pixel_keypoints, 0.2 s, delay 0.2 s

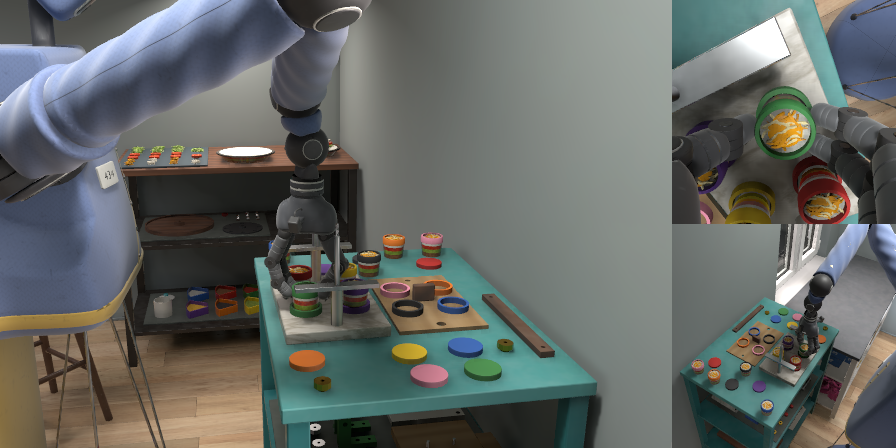R -55 117 1256, -2 96 28, -95 -10 29, 44, tips 0 -34 176, 15 32 178, -15 32 178. Base. Camera 530, 0 -96 -27

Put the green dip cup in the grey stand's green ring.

R470499499488596499453588500t500499500i500501500m500502500 B500500500
